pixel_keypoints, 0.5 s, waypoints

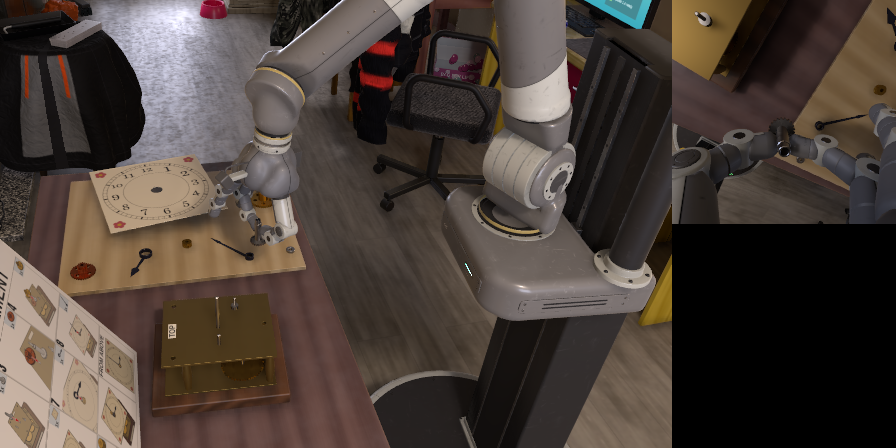R -134 13 1113, -18 80 58, -66 -53 53, 5, tips 0 -17 158, 30 95 176, 0 12 160, -30 96 176. Base. Camera 1640, 7 -80 -59

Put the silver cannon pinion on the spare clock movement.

R380478320382583330370577323t500505498i500500500m500491495r500500500 B500500500
